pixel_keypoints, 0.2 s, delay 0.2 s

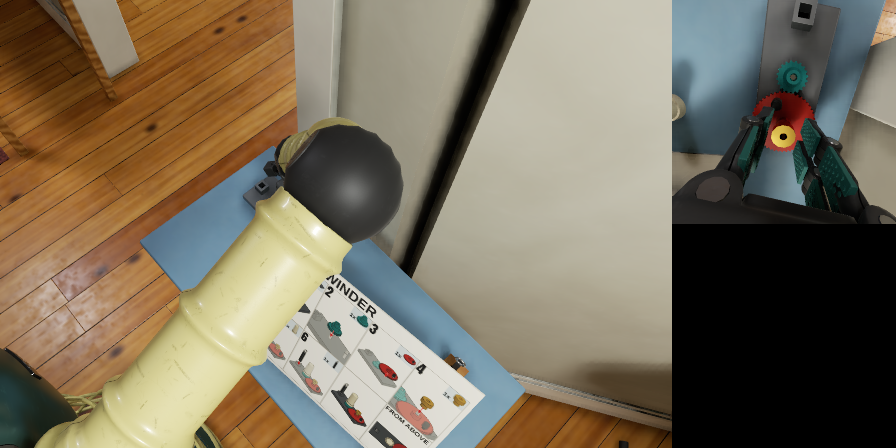R -77 -18 1231, -4 44 90, 80 -52 29, 36. Camera 1167, 4 -45 -89

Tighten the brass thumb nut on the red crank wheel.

R463446500457501498470471503
